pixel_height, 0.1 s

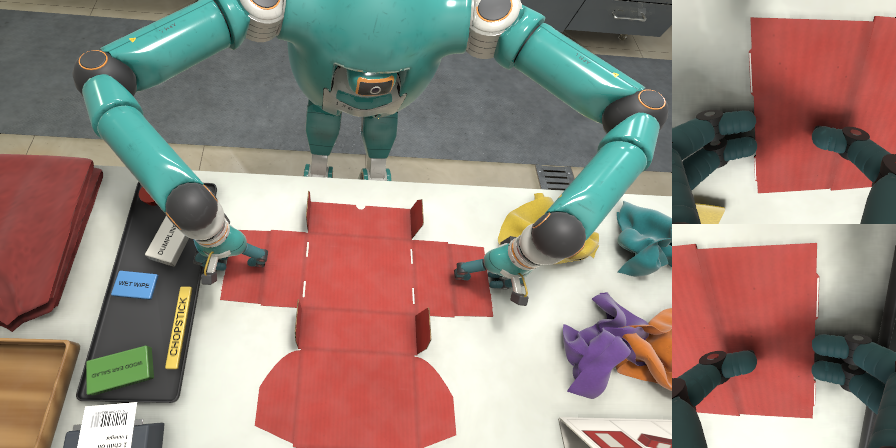R -146 740 260, 14 99 -2, -99 14 5, 42, tips 0 -30 129, 12 29 130, -12 29 130. L 352 740 239, -13 99 0, -99 -13 5, 42, tips 0 31 130, 12 -29 130, -12 -29 130. Base. Camera 742, 6 90 43, 100 -7 0

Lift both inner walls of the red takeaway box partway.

R240263002500500500499t500500500i500500501m500500501 L474278001501500501501i500500502m500499501 B500500500
